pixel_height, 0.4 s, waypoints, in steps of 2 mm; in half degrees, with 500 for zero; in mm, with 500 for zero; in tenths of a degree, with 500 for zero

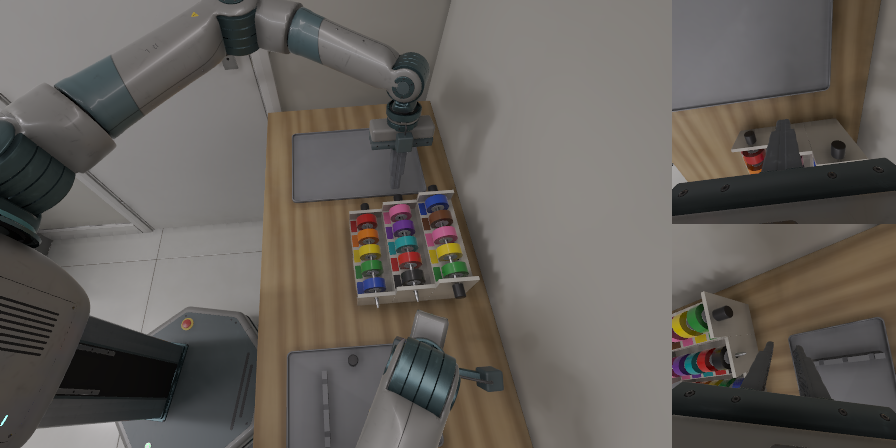R 143 653 95, 24 93 28, -28 34 -90, 36. L 121 657 472, 1 98 -21, 100 0 7, 0. Base. Camera 1556, -3 88 48, 100 3 0

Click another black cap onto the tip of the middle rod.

R409349425456491487500 L394181449 B500500500
